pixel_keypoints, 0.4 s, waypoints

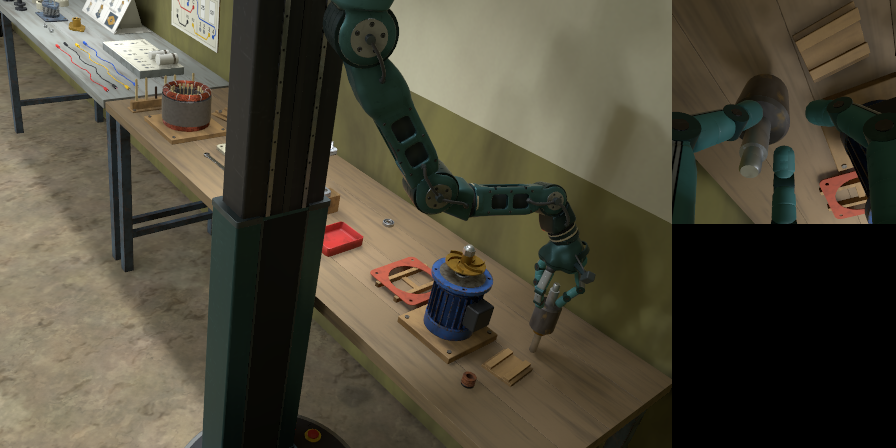R 467 162 1462, -13 85 51, -96 -24 16, 39, tips 0 -28 152, 24 14 152, -24 14 153. Base. Camera 986, 13 -85 -51

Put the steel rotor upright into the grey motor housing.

R731536511726607511703598510t500500500i500499500m500500500 B500500500
